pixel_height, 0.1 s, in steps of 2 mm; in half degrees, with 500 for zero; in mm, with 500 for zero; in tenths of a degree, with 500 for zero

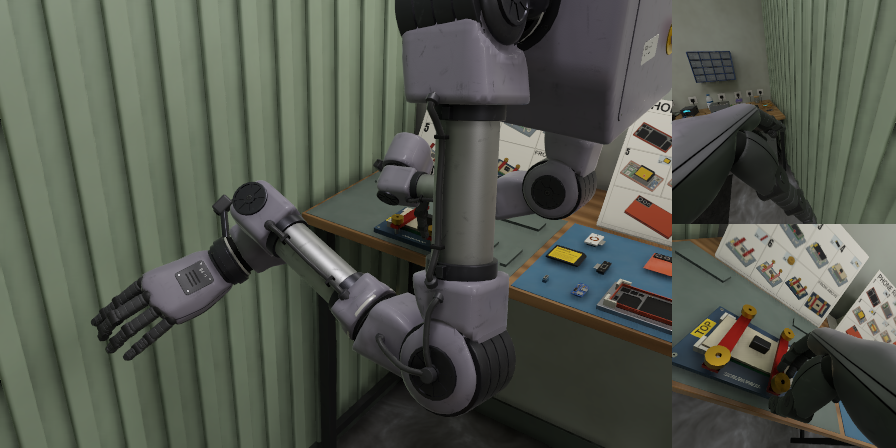R 199 716 1335, 0 100 -1, 76 0 65, 35, tips 14 22 124, 23 72 125, 5 71 125, -11 40 61, -27 39 54. L -267 567 810, -58 79 22, 63 26 73, 96, tips 15 12 123, 26 -105 124, 5 -106 125, -16 -106 122, -40 -102 103. Base. Camera 1630, 0 47 88, 100 1 0

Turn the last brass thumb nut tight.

R432227457501446500501t500500500i500500500m500500499r500500503l500499503 L140315531 B500500500
